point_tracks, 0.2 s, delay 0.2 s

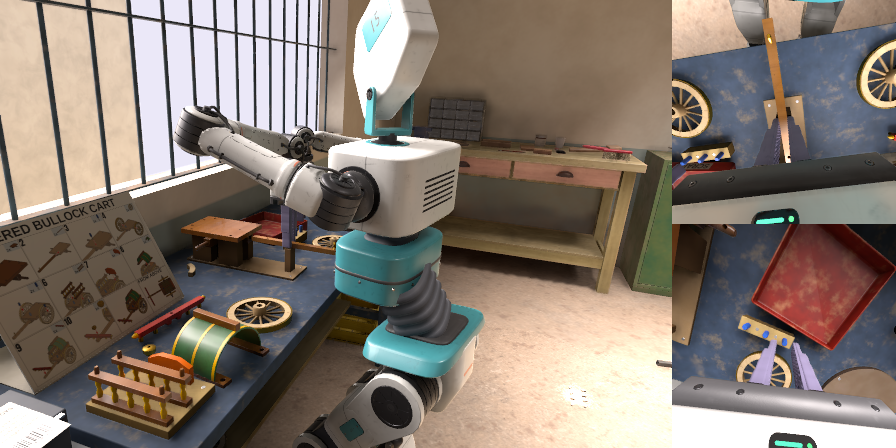R -114 -26 1544, -4 95 30, 9 -30 95, 28. L -128 47 1288, -4 95 31, -34 28 -90, 14. Base. Camera 1334, 4 -95 -31
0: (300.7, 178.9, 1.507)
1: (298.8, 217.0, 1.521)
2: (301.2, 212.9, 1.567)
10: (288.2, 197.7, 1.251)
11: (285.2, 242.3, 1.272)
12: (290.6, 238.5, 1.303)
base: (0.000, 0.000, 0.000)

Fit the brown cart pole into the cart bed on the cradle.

10: (285.9, 197.6, 1.251)
11: (284.1, 241.4, 1.279)
12: (287.3, 239.2, 1.297)
